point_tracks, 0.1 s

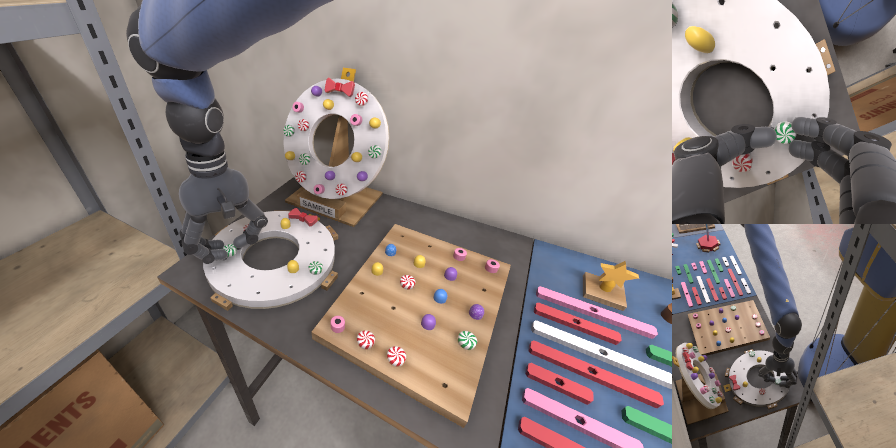R -208 50 624, -2 79 62, -87 29 -40, 15, tips 0 -20 158, 15 18 161, -15 17 161. Base. Camera 1263, -1 -78 -62
0: (215.9, 197.6, 0.550)
1: (237.9, 245.7, 0.631)
2: (220.0, 251.5, 0.617)
3: (0.000, -0.020, 0.158)
4: (0.015, 0.018, 0.161)
5: (-0.015, 0.017, 0.161)
base: (0.000, 0.000, 0.000)

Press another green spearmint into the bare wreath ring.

0: (216.1, 198.9, 0.551)
1: (234.4, 247.9, 0.630)
2: (224.0, 251.3, 0.622)
3: (0.000, -0.014, 0.155)
4: (0.015, 0.011, 0.157)
5: (-0.015, 0.010, 0.157)
